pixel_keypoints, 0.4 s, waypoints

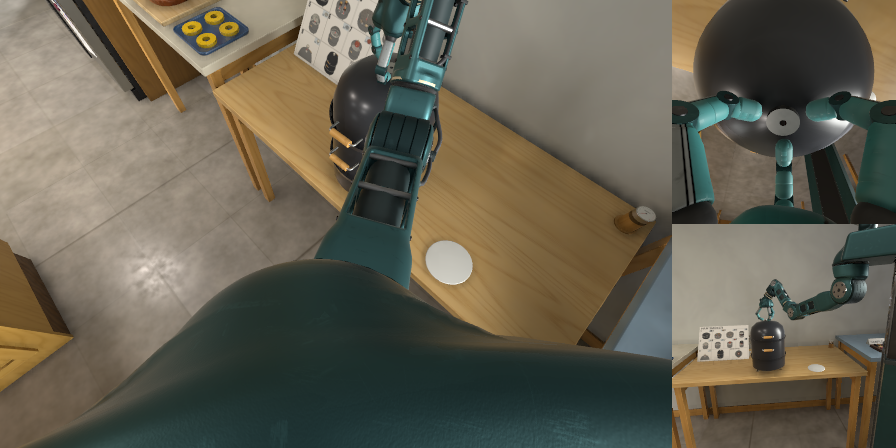R 114 -315 632, 0 44 90, 54 76 -37, 47, tips 0 -32 137, 28 16 137, -27 15 137. Base. Camera 776, 0 -45 -89

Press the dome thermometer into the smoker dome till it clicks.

R565178501543255503565286499t500500500i500500500m500500500 B500500500
